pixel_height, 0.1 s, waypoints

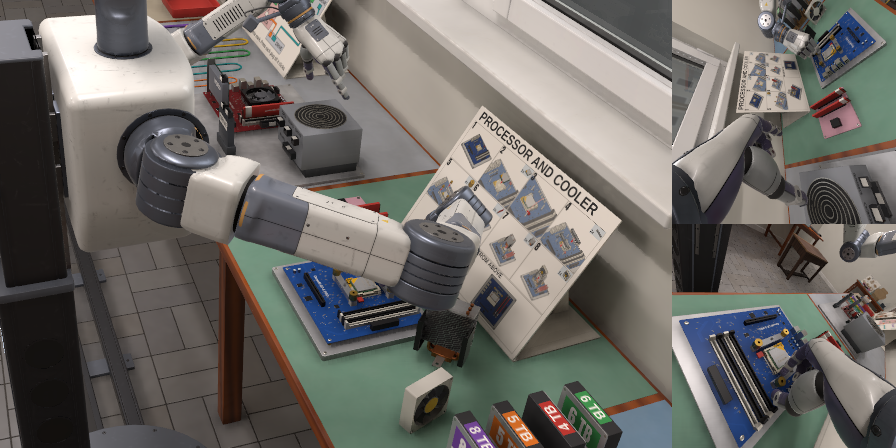R 183 958 1231, 0 100 0, -79 0 61, 13, tips 15 27 124, 15 66 125, 6 44 73, -10 41 65, -21 39 58. L 47 766 1636, 25 94 23, -69 0 73, 65, tips 15 7 124, 15 -101 125, 6 -44 74, -10 -40 66, -21 -39 60. Camera 1008, 5 56 83, 100 -8 0

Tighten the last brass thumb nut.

R391283050500399500499t499500500i500499500m500500502r500500501l500500502 L326083242500500500499t500500500m500500499r500500500l500500500
